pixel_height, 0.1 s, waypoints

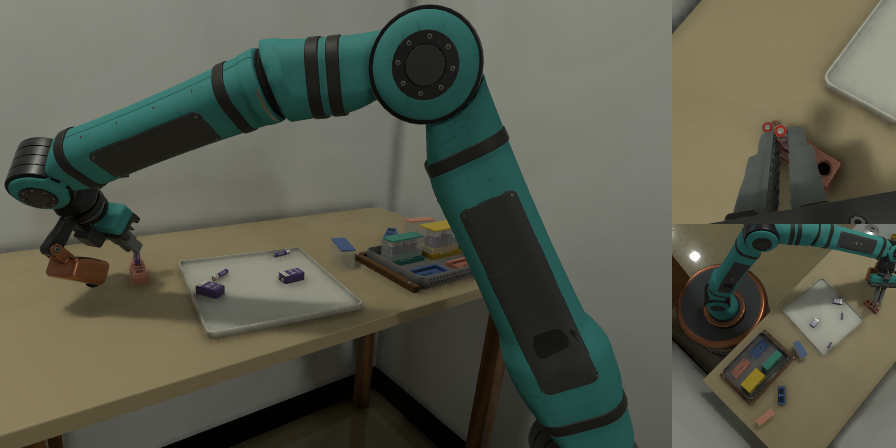R -371 300 772, 19 72 66, 96 0 -28, 9. Camera 367, 2 29 96, 100 -6 0

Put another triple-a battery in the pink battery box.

R131250055498499501491
